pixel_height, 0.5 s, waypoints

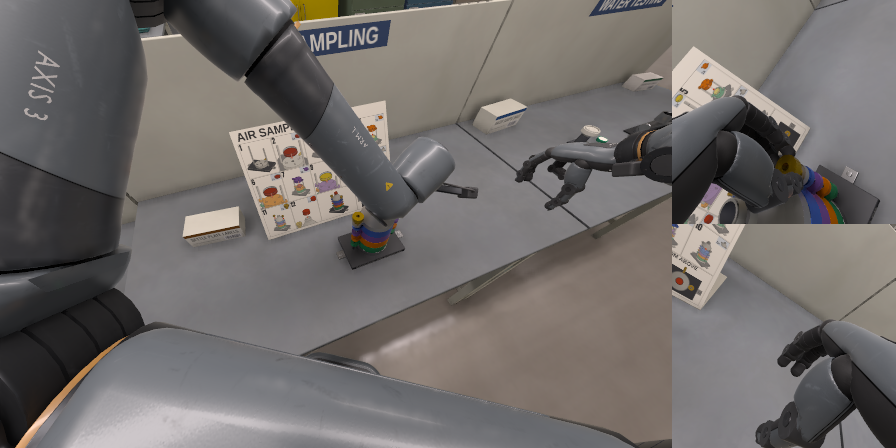R 434 347 340, 0 100 1, -18 -1 98, 65, tips 17 6 123, 27 88 125, 6 88 125, -13 41 67. L 156 414 360, -1 100 1, -14 1 -99, 15, tips 19 -31 123, 25 -64 125, 6 -61 124, -13 -41 58. Base. Camera 585, 0 81 58, 100 0 0

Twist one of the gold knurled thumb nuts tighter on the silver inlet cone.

R538188237500500500501t500500500i500500500m500500500r500500499 L400201171500516499485t501465484i498520493m500515492r500499499 B500500500
